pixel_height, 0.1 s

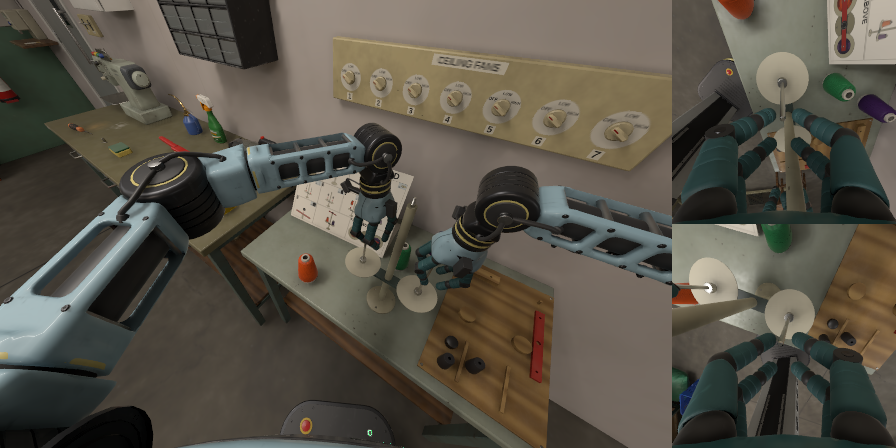R 202 414 238, -10 99 6, 95 11 -28, 15, tips 18 -16 131, 19 16 131, -19 16 131, -19 -16 131. L 90 411 336, 10 99 -8, 72 -2 70, 16, tips 19 16 131, 19 -16 131, -19 -16 131, -19 16 131. Base. Camera 672, 0 74 68, 100 0 0

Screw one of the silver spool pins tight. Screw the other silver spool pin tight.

R438274256507429495501t500500500i500500500m500500500r500500500 L375233261493428505501t500501500i500500500m500499500r500500500 B500500500
